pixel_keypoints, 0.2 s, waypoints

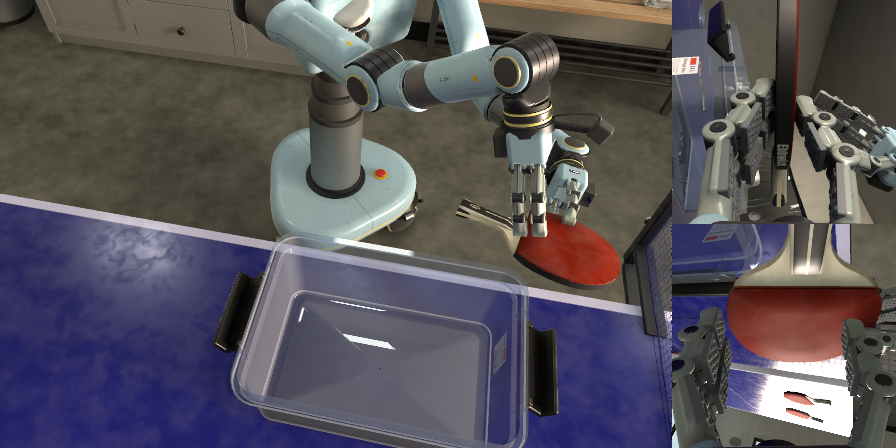R 297 -12 844, 22 86 46, 42 -51 76, 80. L 373 3 918, -33 56 -76, 16 -76 -63, 14. Camera 885, 1 -61 -79

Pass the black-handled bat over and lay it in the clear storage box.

R691375500691512500701463500 L734455484736505486730520477
